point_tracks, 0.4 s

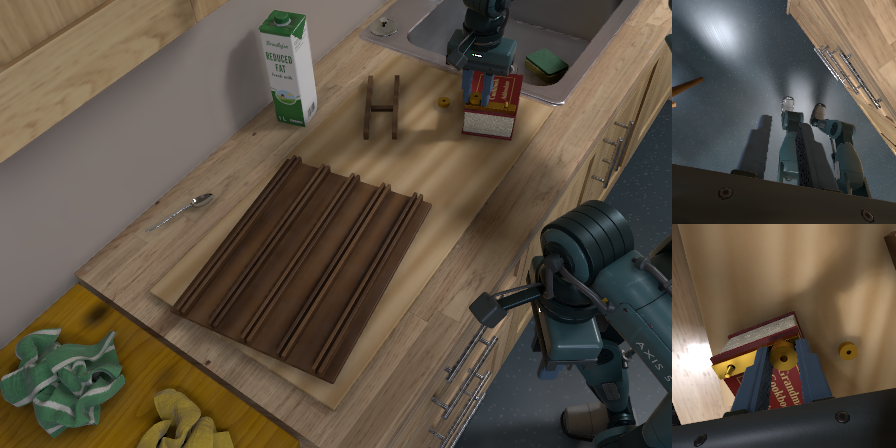R 261 -238 1201, 8 64 76, -90 -28 33, 24. L 237 151 732, 7 64 76, 1 -76 64, 24. Base. Camera 878, -8 -64 -76
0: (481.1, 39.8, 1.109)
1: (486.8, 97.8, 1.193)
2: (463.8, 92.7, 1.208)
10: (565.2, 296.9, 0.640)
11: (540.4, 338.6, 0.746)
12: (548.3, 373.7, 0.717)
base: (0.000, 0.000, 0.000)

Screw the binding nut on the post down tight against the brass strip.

0: (481.1, 39.7, 1.109)
1: (489.4, 100.5, 1.188)
2: (461.2, 90.0, 1.213)
10: (565.0, 297.5, 0.640)
11: (540.3, 339.0, 0.746)
12: (548.1, 374.2, 0.717)
